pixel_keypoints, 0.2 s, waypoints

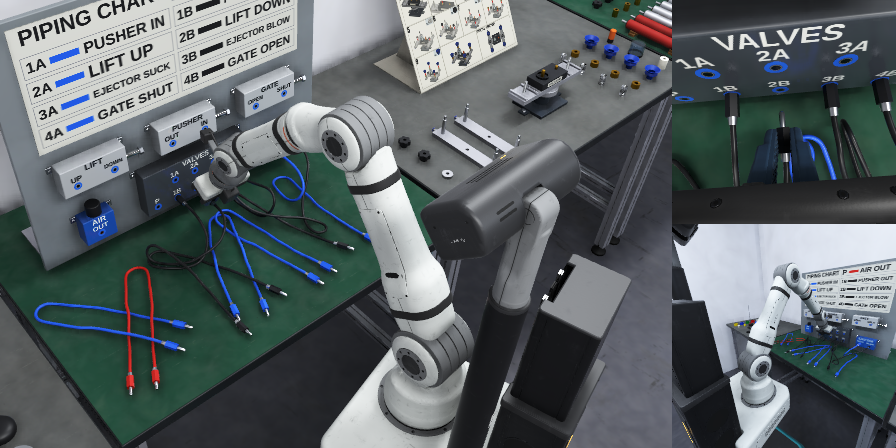R -276 -57 1706, -37 34 86, 75 -43 49, 11. Base. Camera 1222, 4 -72 -69

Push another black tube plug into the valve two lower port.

R388428500370462502378457498 B500500500
